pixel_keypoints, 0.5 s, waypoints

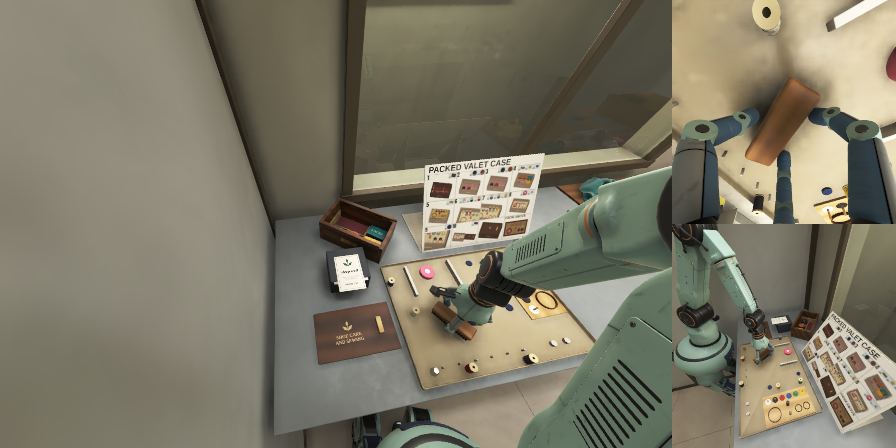R 331 257 618, 2 65 76, 73 -53 43, 64, tips 0 -40 147, 34 20 147, -35 20 147. Base. Camera 665, 0 -66 -75

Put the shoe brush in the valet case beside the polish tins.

R638612500612651506624624495t500507500i493496500m507496500
